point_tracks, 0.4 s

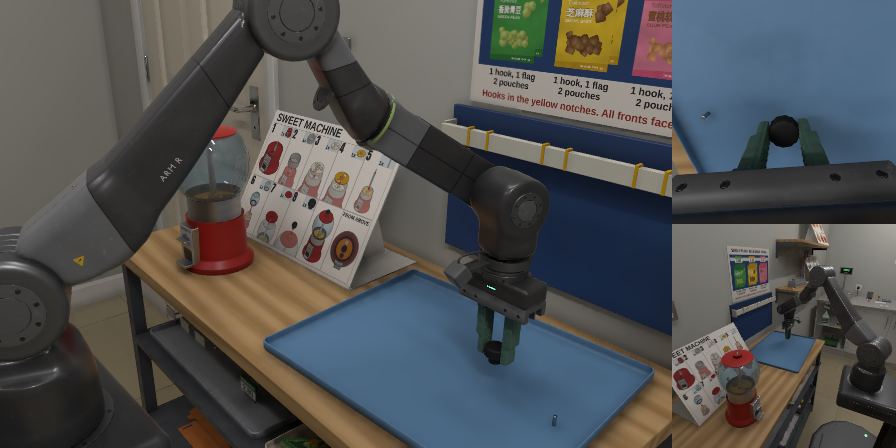R 229 178 884, 1 93 38, -61 -29 74, 30. Base. Camera 560, 0 -93 -37
0: (502.7, 272.5, 0.839)
1: (509.4, 355.7, 0.866)
2: (481.3, 340.2, 0.903)
base: (0.000, 0.000, 0.000)

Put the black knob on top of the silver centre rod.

0: (450.6, 221.1, 0.874)
1: (458.4, 299.9, 0.908)
2: (433.7, 292.2, 0.930)
